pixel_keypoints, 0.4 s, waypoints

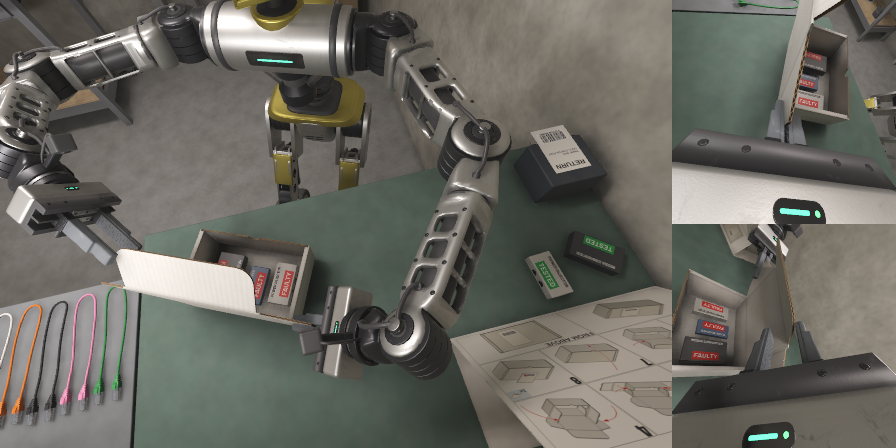R -312 38 430, 74 67 -1, -17 18 -97, 33. L -54 159 477, -67 15 73, 18 -92 35, 2. Base. Camera 641, -8 -40 -91

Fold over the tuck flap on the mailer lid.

R172445445267513501230545500 L519660499467638498464656502 B500500500
